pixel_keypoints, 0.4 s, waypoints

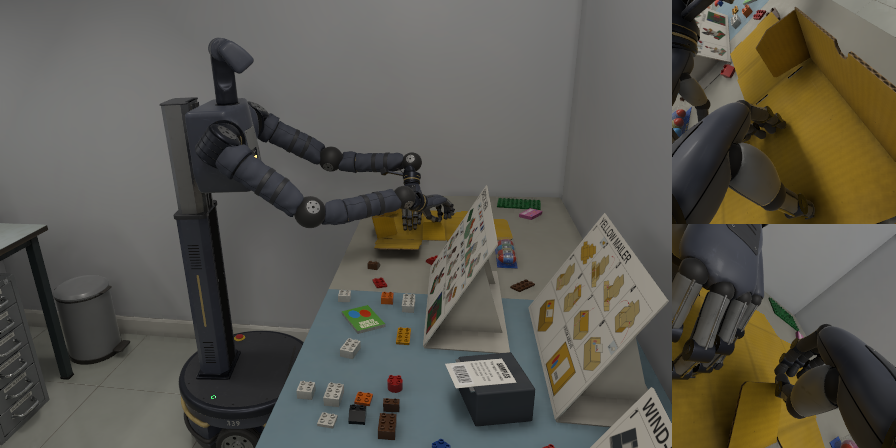R 354 -12 1876, 47 73 49, 57 -68 47, 1, tips 17 48 116, 21 59 122, 4 68 123, -12 71 122, -28 73 109. L 259 -7 1983, 6 94 34, 16 -34 93, 93, tips 16 9 123, 22 -98 126, 4 -100 124, -13 -100 121, -28 -100 105. Base. Camera 726, -5 -93 -36

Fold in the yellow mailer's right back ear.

R589461502601501504603498501t500499502i499496500m500494500r499496500l500495500 L569460507570499505570515511t499496501i499499500m499500501r500500500l500500500
